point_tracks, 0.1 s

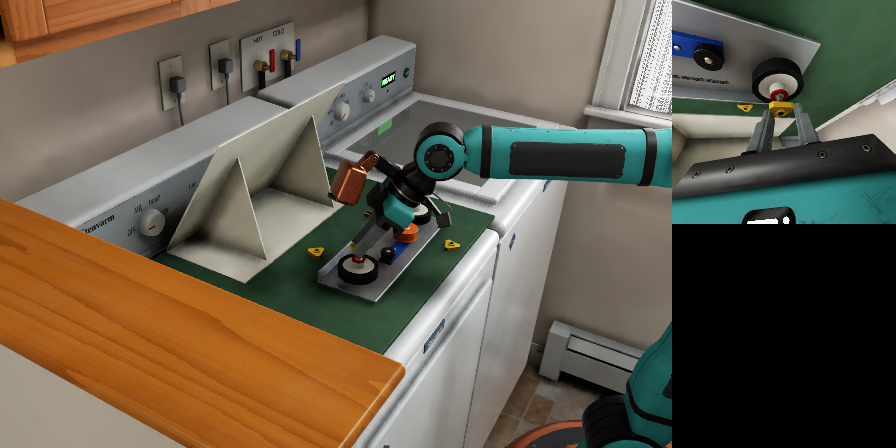R 43 36 1219, -58 70 41, 1 51 -86, 29. Camera 743, 3 -86 -51
0: (400.7, 194.8, 1.170)
1: (358.4, 235.8, 1.240)
2: (359.4, 250.3, 1.198)

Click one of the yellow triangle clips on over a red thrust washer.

0: (400.7, 195.8, 1.170)
1: (358.8, 240.9, 1.228)
2: (359.2, 246.9, 1.210)
